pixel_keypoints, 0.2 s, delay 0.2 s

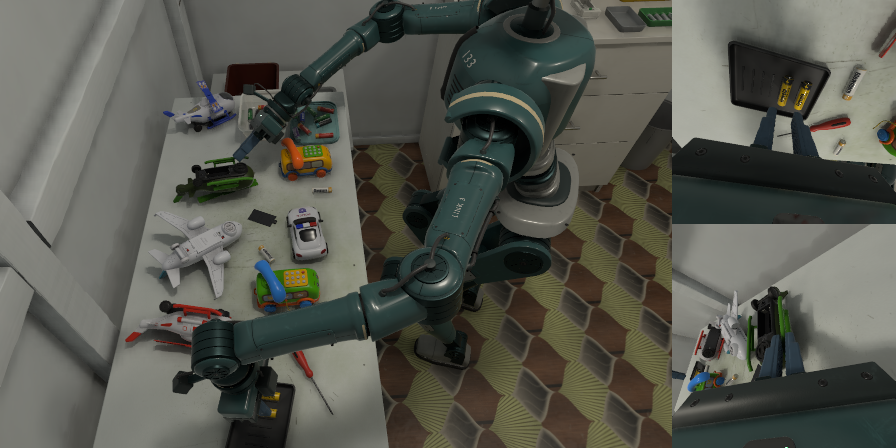R -235 -167 1133, -68 73 7, -29 -35 89, 6. L -118 296 782, 20 62 76, 9 -78 61, 22. Base. Camera 1614, 0 -62 -79

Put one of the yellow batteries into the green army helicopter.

R436341500404397503402394497 L404726513431746511427784511 B500500500
